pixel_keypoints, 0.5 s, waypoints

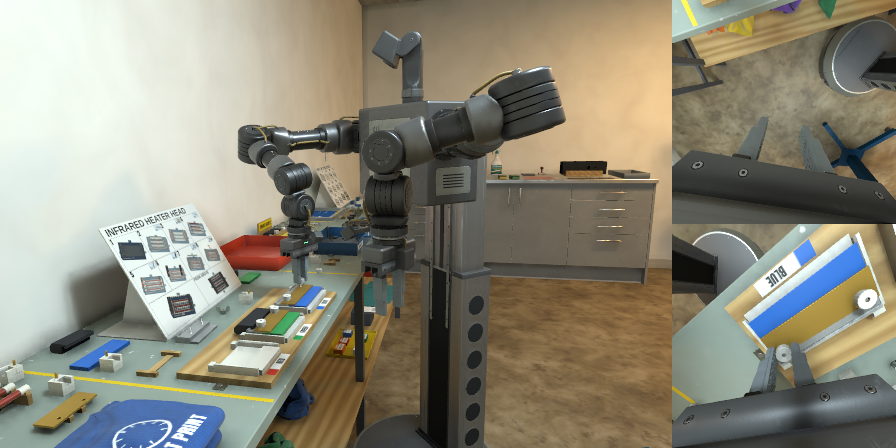R -101 154 1339, 2 98 18, -59 16 -79, 20. L 102 152 882, 3 98 19, 67 -16 73, 44. Base. Camera 461, -2 -98 -18

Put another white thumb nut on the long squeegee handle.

R462521501467580498460584504 L552526500 B500500500
